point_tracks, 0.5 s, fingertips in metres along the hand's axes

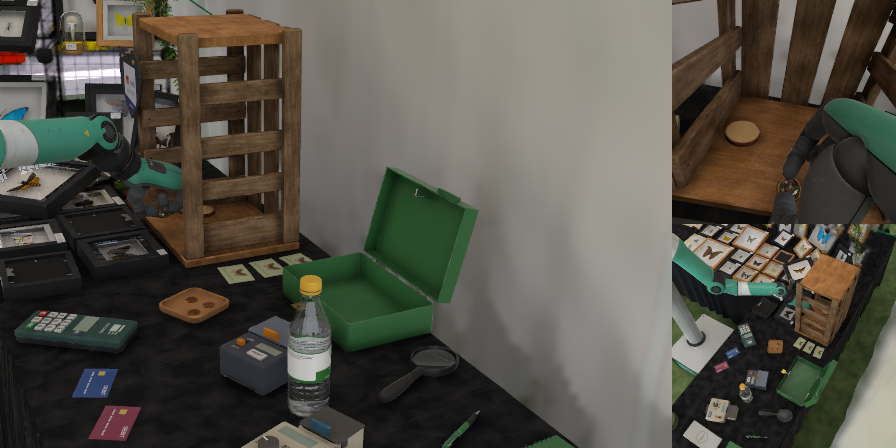R -350 -17 1763, -11 72 68, 95 -13 29, 9, tips 24 36 133, 26 76 136, 9 55 85. Camera 677, 3 -93 -36
0: (161.4, 169.5, 1.681)
1: (156.0, 215.5, 1.758)
2: (170.4, 213.6, 1.767)
3 thumb: (0.024, 0.036, 0.133)
4 index: (0.026, 0.076, 0.136)
5 middle: (0.009, 0.055, 0.085)

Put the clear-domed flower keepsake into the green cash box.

0: (121.0, 162.0, 1.567)
1: (129.2, 209.0, 1.654)
2: (139.7, 208.2, 1.654)
3 thumb: (0.025, 0.040, 0.132)
4 index: (0.027, 0.071, 0.135)
5 middle: (0.009, 0.055, 0.083)
